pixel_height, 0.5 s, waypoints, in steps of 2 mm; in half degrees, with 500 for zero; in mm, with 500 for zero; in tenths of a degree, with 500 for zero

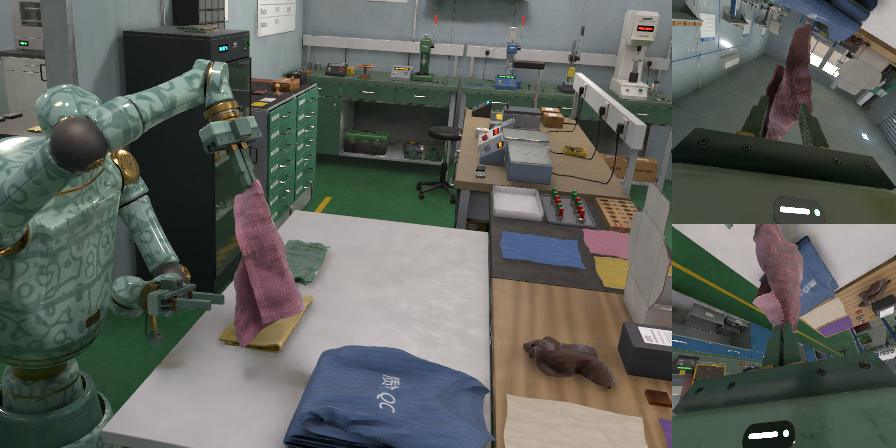R -151 359 1227, 41 85 -34, 65 -1 76, 2. L -226 622 1223, 93 -15 -34, 37 18 91, 42. Base. Camera 1599, 2 34 94, 100 -5 0

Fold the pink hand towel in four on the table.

R252175621499526500498 L214310485490480496500 B500500500
